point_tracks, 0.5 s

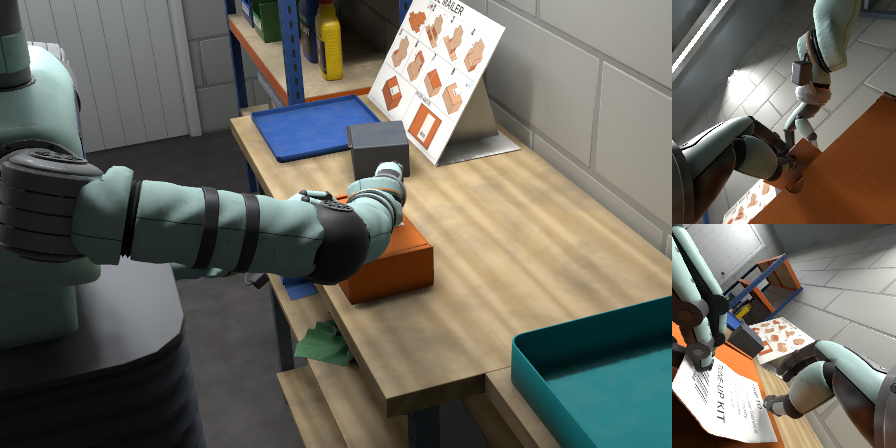R 93 -43 1489, 19 42 89, 15 -91 39, 30, tips 13 18 104, 18 60 105, 4 61 106. L 3 -12 1464, 93 12 36, -26 89 39, 0, tips 13 -37 103, 18 -43 105, 3 -43 105. Base. Camera 1659, -7 -87 -49
0: (380.0, 162.4, 1.382)
1: (389.0, 210.5, 1.479)
2: (392.8, 183.5, 1.499)
3: (0.013, 0.018, 0.104)
4: (0.018, 0.060, 0.105)
5: (0.004, 0.061, 0.106)
10: (266.7, 206.6, 1.421)
11: (335.2, 221.1, 1.468)
12: (338.4, 210.2, 1.461)
13: (0.013, -0.037, 0.103)
14: (0.018, -0.043, 0.105)
15: (0.003, -0.043, 0.105)
base: (0.000, 0.000, 0.000)

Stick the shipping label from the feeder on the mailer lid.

0: (378.8, 170.5, 1.389)
1: (388.0, 218.0, 1.486)
2: (392.0, 190.6, 1.506)
3: (0.013, 0.017, 0.105)
4: (0.018, 0.060, 0.106)
10: (266.7, 206.7, 1.420)
11: (335.3, 221.2, 1.467)
12: (338.5, 210.3, 1.459)
13: (0.017, -0.068, 0.083)
14: (0.014, -0.016, 0.087)
15: (0.005, -0.028, 0.095)
